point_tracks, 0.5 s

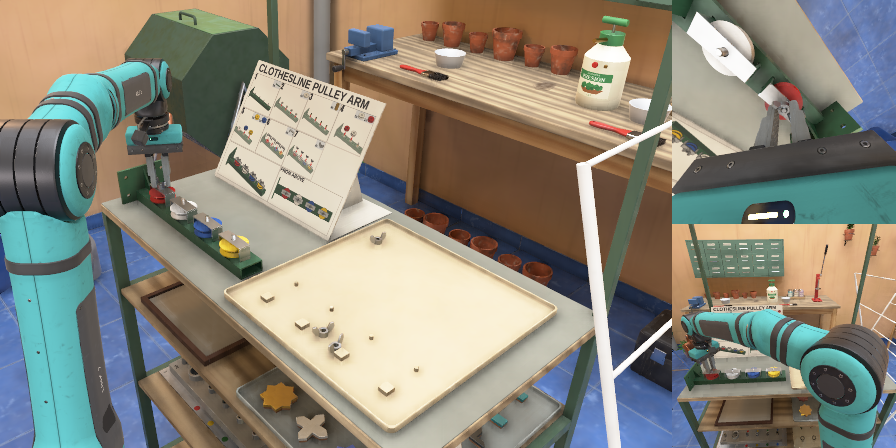R -382 -94 1362, -2 87 49, -98 8 -16, 16. Camera 667, 2 -87 -49
0: (152.5, 127.6, 1.302)
1: (168.1, 179.1, 1.365)
2: (151.0, 180.2, 1.359)

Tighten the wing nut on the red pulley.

0: (152.6, 127.6, 1.302)
1: (171.9, 178.9, 1.365)
2: (147.2, 180.4, 1.357)
